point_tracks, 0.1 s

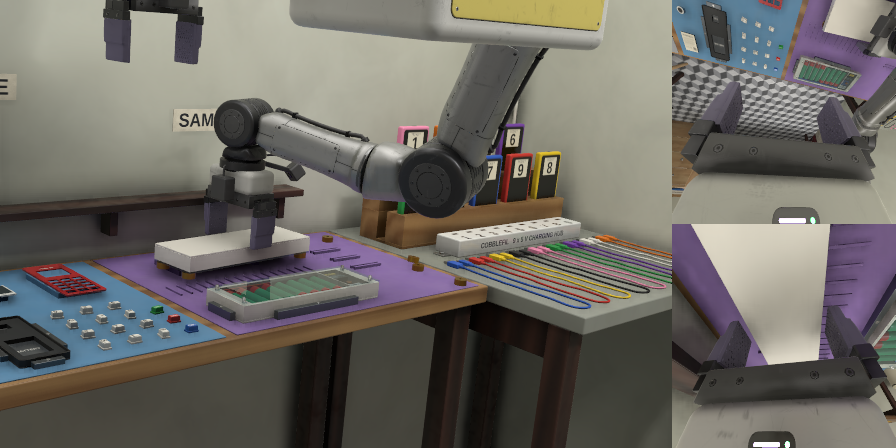R -153 14 1465, -9 97 22, 74 21 -64, 94. L -230 -216 1183, -9 97 22, 68 -10 73, 94. Base. Camera 405, 9 -97 -22
0: (241.9, 155.9, 1.438)
1: (213.1, 224.1, 1.501)
2: (262.2, 240.1, 1.429)
10: (156.6, -47.0, 1.157)
11: (188.2, 52.9, 1.225)
12: (113.8, 50.4, 1.142)
base: (0.000, 0.000, 0.000)

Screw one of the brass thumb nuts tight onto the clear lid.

0: (249.6, 132.1, 1.442)
1: (225.9, 204.1, 1.487)
2: (263.7, 212.7, 1.450)
10: (156.6, -47.0, 1.157)
11: (188.2, 52.9, 1.225)
12: (113.8, 50.3, 1.142)
